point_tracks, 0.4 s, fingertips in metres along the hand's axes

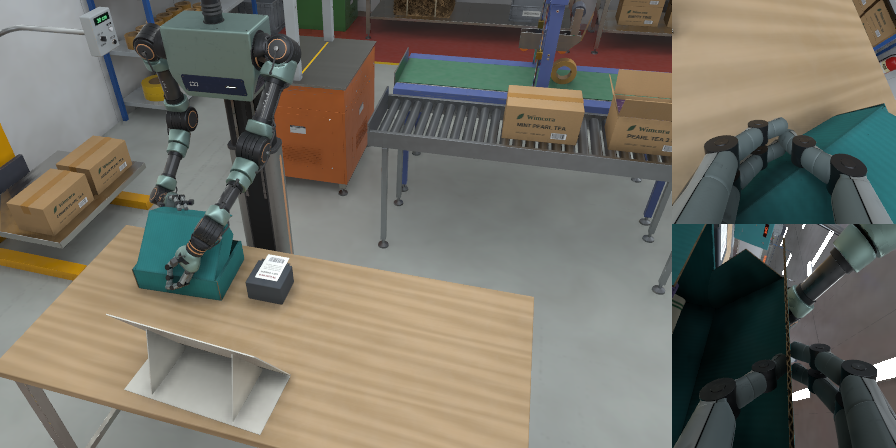R -520 -41 1885, 54 25 -80, 8 -97 -25, 0, tips 0 -3 143, 12 12 146, -12 12 147. L -527 189 1777, -59 72 36, -68 -69 25, 0, tips 0 4 145, 12 -5 147, -12 -5 147. Base. Camera 1297, -4 -78 -62
0: (170.3, 203.1, 1.981)
1: (181.0, 213.8, 1.887)
2: (181.1, 208.0, 1.882)
3 thumb: (0.000, -0.003, 0.143)
4 index: (0.012, 0.012, 0.146)
5 middle: (-0.012, 0.012, 0.147)
10: (188.5, 256.1, 1.733)
11: (167.8, 280.0, 1.779)
12: (171.6, 284.5, 1.774)
13 thumb: (0.000, 0.004, 0.145)
14 index: (0.012, -0.005, 0.147)
15 middle: (-0.012, -0.005, 0.147)
base: (0.000, 0.000, 0.000)

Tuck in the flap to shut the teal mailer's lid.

0: (166.8, 205.5, 1.969)
1: (178.5, 216.6, 1.877)
2: (178.5, 210.7, 1.872)
3 thumb: (0.000, 0.009, 0.137)
4 index: (0.012, 0.002, 0.143)
5 middle: (-0.012, -0.007, 0.139)
10: (189.3, 256.2, 1.740)
11: (168.8, 279.9, 1.787)
12: (172.5, 284.4, 1.782)
13 thumb: (0.000, 0.004, 0.144)
14 index: (0.012, -0.001, 0.145)
15 middle: (-0.012, -0.001, 0.145)
